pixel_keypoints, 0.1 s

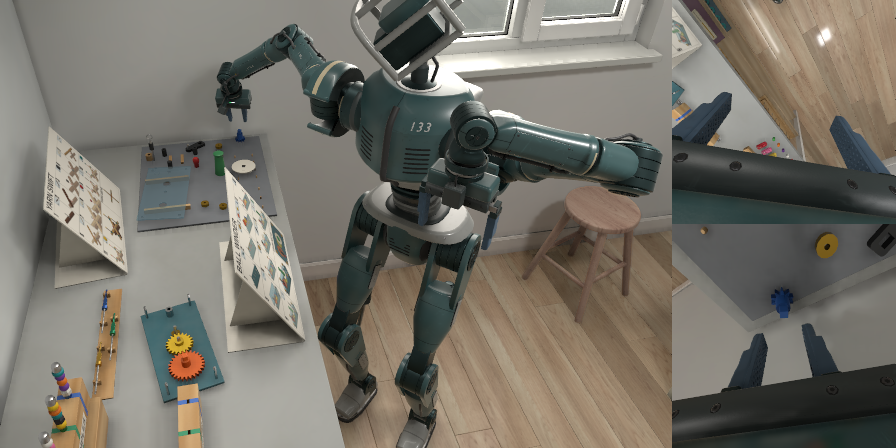R -337 -365 2108, 0 50 87, -100 -4 3, 40. L 209 10 1084, -2 78 63, 84 35 -41, 110. Base. Camera 1932, 2 -78 -63

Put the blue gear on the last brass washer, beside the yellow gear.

R397312511411346511394346511 L626423500
